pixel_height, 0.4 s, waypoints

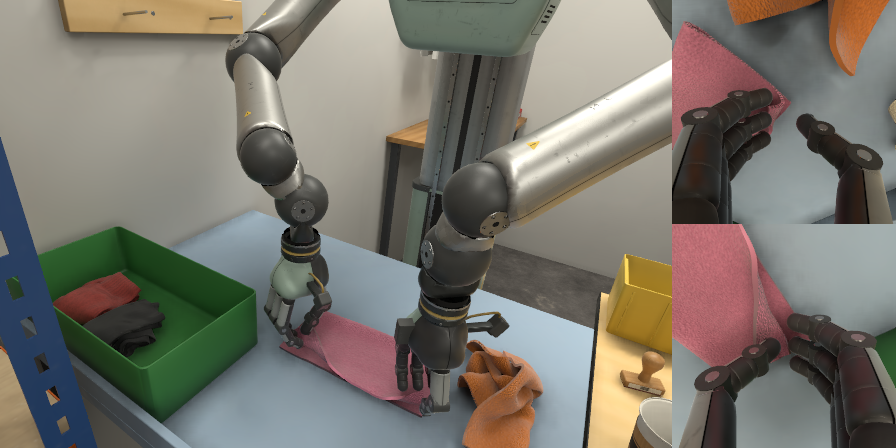R -38 463 539, 0 100 0, -86 0 -51, 6, tips 0 -12 144, 23 12 146, 0 12 146, -23 11 146. L 146 460 413, -1 100 4, 10 4 -99, 22, tips 0 21 145, 23 -19 147, 0 -19 147, -23 -19 146. Base. Camera 506, 2 44 90, 100 -5 0

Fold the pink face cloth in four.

R298319065500495500507t500496501i500503501m500503500r500504500 L425382067496505499501t500501500i500500500m500500500r500499500 B500500500
